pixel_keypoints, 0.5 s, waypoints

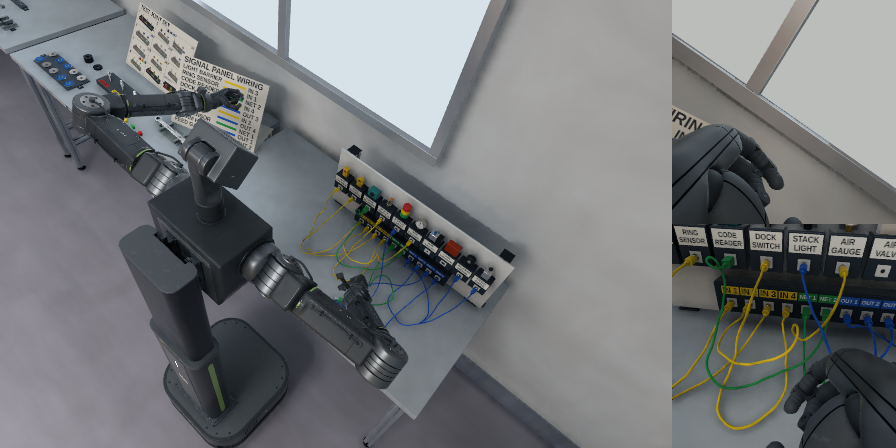R 34 196 1456, -54 12 84, 76 -37 54, 14, tips 14 21 90, 14 58 91, 5 37 63, -8 34 55, -18 33 49. L -325 -424 1528, 92 30 25, -10 79 -61, 14, tips 14 -21 91, 14 -58 91, 5 -37 62, -8 -33 56, -18 -33 50. Base. Camera 1390, 13 -60 -79

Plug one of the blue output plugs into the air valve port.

R504588555481595549487585548t500500500i499500500m500500500r500500501l500500500 L373299500406324498408313502t500500500i500499500r500500500l500500499 B500500500
